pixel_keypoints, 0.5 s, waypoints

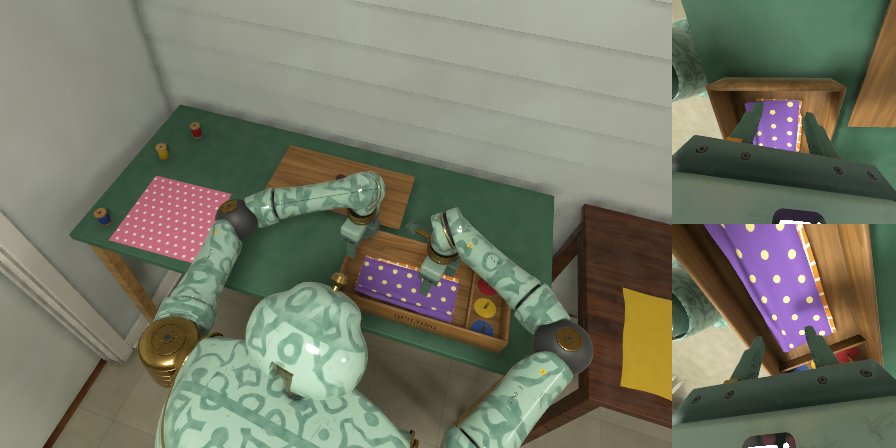R 228 136 1055, -3 60 80, 52 -67 52, 57. L 56 51 1110, -2 60 80, 51 -68 52, 57. Base. Camera 1035, 3 -60 -80

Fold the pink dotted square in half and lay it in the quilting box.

R576515528556573526581540525 L512438553522469548496497550 B500500500
